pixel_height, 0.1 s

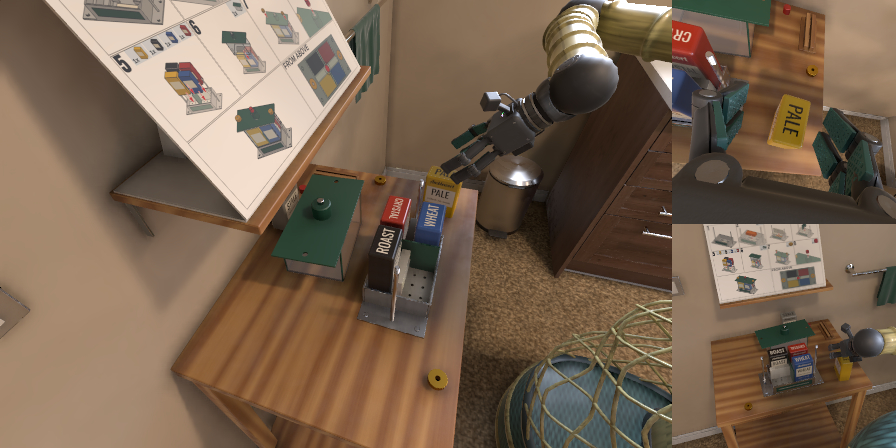R 226 414 578, -59 75 29, 44 0 90, 83. Camera 581, -5 71 70, 100 7 0

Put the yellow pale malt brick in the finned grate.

R457156161500502498500
